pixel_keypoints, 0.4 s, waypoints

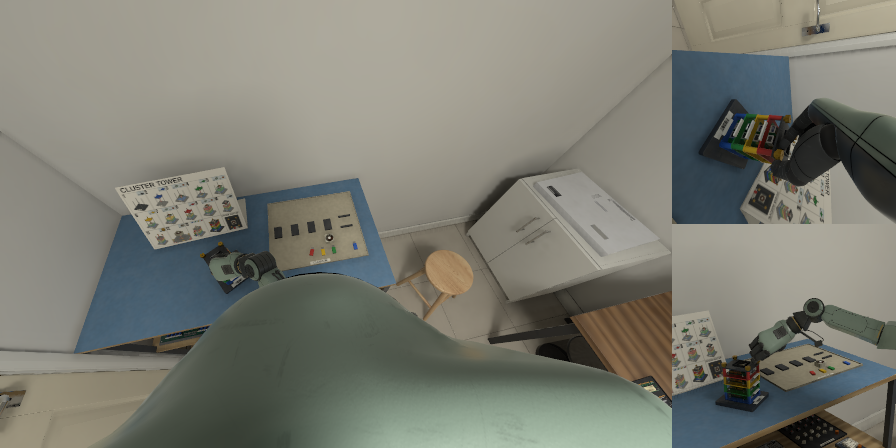R -392 138 840, -30 -19 93, -91 35 -22, 12, tips 19 34 148, 21 78 150, 8 52 89, -14 48 80. Base. Camera 941, 0 -53 -85

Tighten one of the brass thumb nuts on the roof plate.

R394570505398551500393555502t500499500i500500500m500500500r500500500 B500500500
